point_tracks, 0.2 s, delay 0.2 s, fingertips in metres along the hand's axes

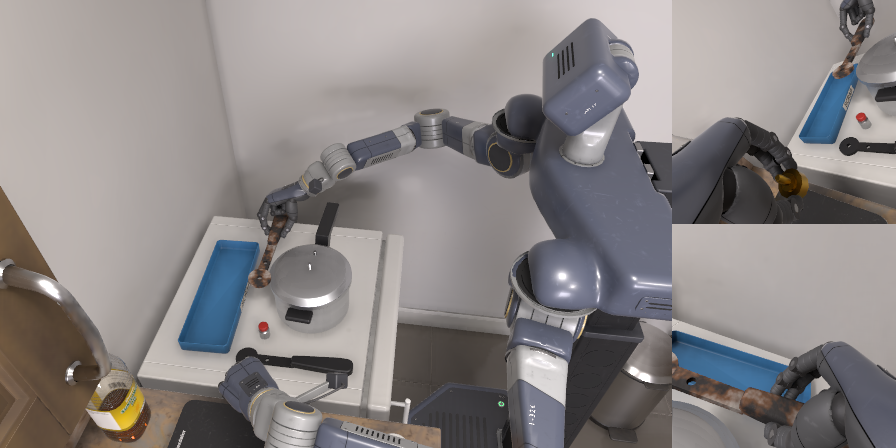R -151 16 1277, -21 90 39, -96 -26 6, 23, tips 14 26 124, 24 63 125, 6 65 125, -10 43 56, -22 42 51. L -143 292 896, -16 52 84, 57 74 -35, 20, tips 15 -29 124, 24 -65 125, 6 -62 125, -10 -42 56, -22 -42 51. Base. Camera 1894, -2 -73 -68
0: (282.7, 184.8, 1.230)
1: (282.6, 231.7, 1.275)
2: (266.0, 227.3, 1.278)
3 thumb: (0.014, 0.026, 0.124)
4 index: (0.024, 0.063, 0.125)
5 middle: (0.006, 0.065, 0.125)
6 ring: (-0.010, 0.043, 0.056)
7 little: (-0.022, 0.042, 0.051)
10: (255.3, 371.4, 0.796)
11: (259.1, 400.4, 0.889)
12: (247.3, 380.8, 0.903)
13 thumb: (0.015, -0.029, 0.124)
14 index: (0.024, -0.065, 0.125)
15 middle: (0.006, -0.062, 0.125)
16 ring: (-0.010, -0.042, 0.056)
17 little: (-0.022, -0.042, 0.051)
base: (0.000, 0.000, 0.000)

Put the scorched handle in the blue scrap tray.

0: (247.9, 204.5, 1.241)
1: (246.6, 249.3, 1.288)
2: (235.8, 246.6, 1.289)
3 thumb: (0.018, 0.054, 0.114)
4 index: (0.022, 0.048, 0.120)
5 middle: (0.006, 0.053, 0.120)
6 ring: (-0.010, 0.042, 0.056)
10: (255.6, 371.3, 0.795)
11: (257.1, 396.7, 0.891)
12: (249.6, 384.3, 0.900)
13 thumb: (0.017, -0.045, 0.119)
14 index: (0.022, -0.055, 0.123)
15 middle: (0.006, -0.057, 0.122)
16 ring: (-0.010, -0.043, 0.056)
17 little: (-0.021, -0.041, 0.052)
